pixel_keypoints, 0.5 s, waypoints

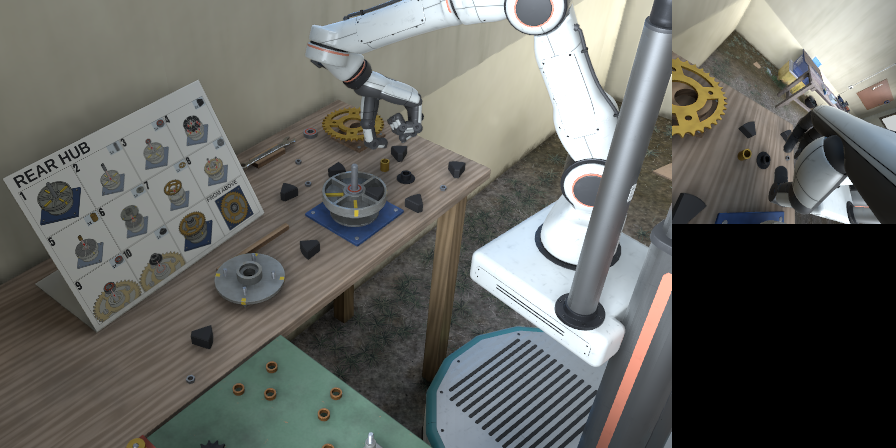R 131 -174 1561, 13 88 46, 89 -30 33, 16, tips 24 40 155, 24 93 157, 9 62 105, -14 57 94, -30 55 85. Base. Camera 957, -1 -77 -64

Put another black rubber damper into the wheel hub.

R560296550555375541573372535t500499500i500500500m500500500r500500500l500500499 B500500500
